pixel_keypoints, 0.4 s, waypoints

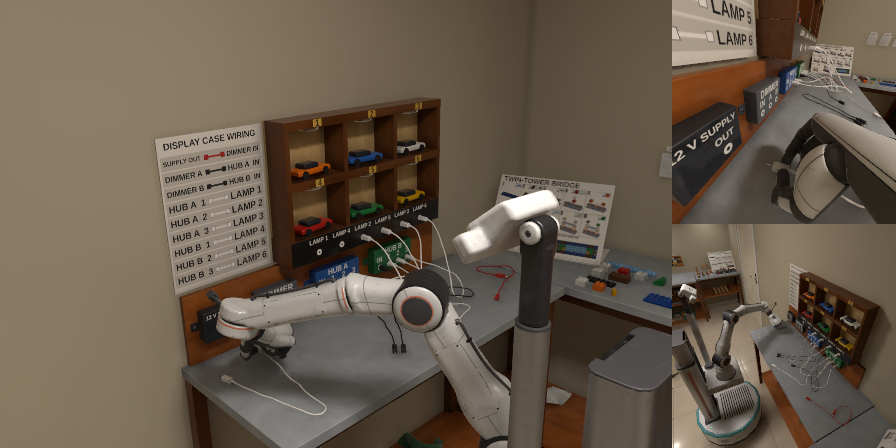R -205 337 1558, -28 71 64, 72 -29 64, 0, tips 25 52 154, 26 81 156, 9 64 91, -14 60 80, -31 59 73. Base. Camera 835, -4 -95 -31

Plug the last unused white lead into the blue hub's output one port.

R464622525455660532463651533t502514493i503486492m500500499r500501498l500500499 B500500500
